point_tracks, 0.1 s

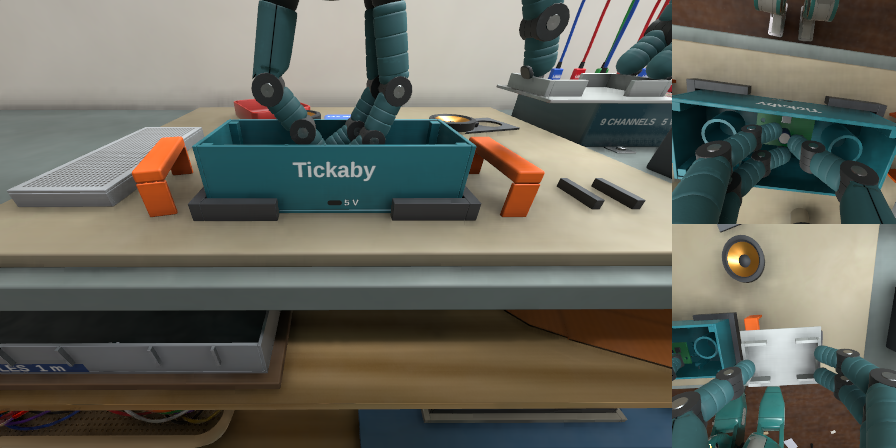R 168 -111 176, 0 83 55, 100 0 0, 54, tips 0 -35 145, 12 36 146, -12 36 147. L -2 -60 208, 0 83 56, -100 5 -7, 0, tips 0 12 146, 12 -10 147, -12 -1 145. Base. Head 0 33. Camera 117, 0 -83 -55
0: (758.7, -307.7, 0.110)
1: (540.3, 49.0, 0.176)
2: (656.0, 49.5, 0.176)
3: (0.000, -0.035, 0.145)
4: (0.012, 0.036, 0.146)
5: (-0.012, 0.036, 0.147)
10: (330.8, -89.7, 0.141)
11: (319.3, 143.6, 0.207)
12: (346.2, 142.7, 0.208)
13: (0.000, 0.012, 0.146)
14: (0.012, -0.010, 0.147)
15: (-0.012, -0.001, 0.145)
base: (0.000, 0.000, 0.000)
head: (0.001, 0.584)

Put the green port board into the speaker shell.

0: (757.7, -307.4, 0.110)
1: (551.4, 49.0, 0.176)
2: (644.1, 49.4, 0.176)
3: (0.000, -0.019, 0.142)
4: (0.012, 0.026, 0.145)
5: (-0.012, 0.022, 0.145)
10: (330.1, -85.3, 0.141)
11: (319.2, 146.2, 0.207)
12: (345.6, 145.4, 0.209)
13: (0.000, 0.008, 0.144)
14: (0.012, -0.002, 0.144)
